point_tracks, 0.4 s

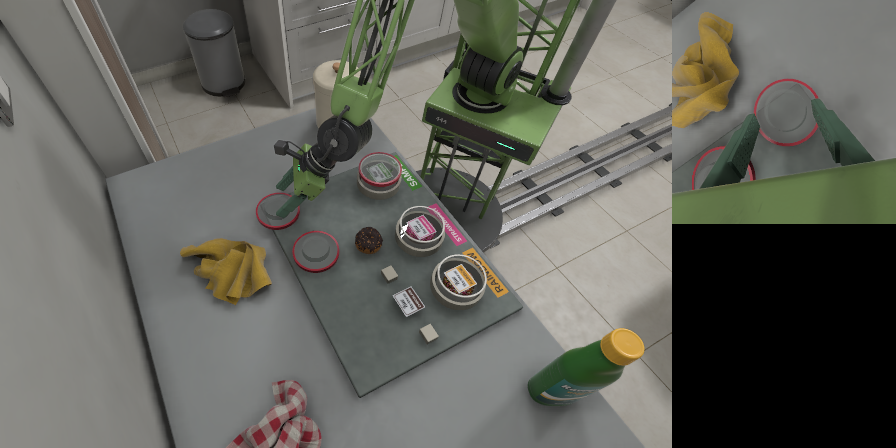R -127 -55 988, -60 50 62, -8 -81 58, 69. Camera 834, 0 -57 -82
0: (309.4, 169.2, 0.913)
1: (280.4, 214.5, 0.962)
2: (280.1, 184.6, 1.013)

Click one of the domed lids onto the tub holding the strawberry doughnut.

0: (305.6, 173.3, 0.921)
1: (276.8, 217.7, 0.970)
2: (277.0, 187.6, 1.021)
